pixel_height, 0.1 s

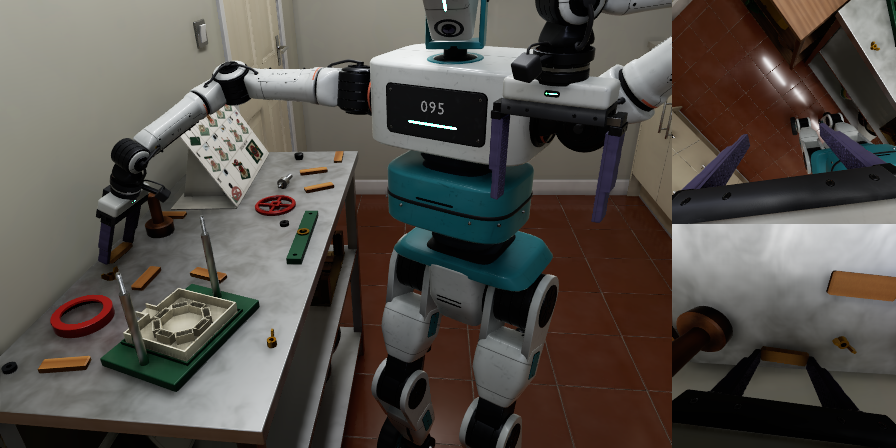R -566 616 1129, -39 91 11, -27 0 -96, 84. L 266 337 682, 0 100 0, -78 0 63, 128. Base. Camera 641, -3 46 89, 100 7 0

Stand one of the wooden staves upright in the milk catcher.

R122240038500492496494 L545198304 B500500500
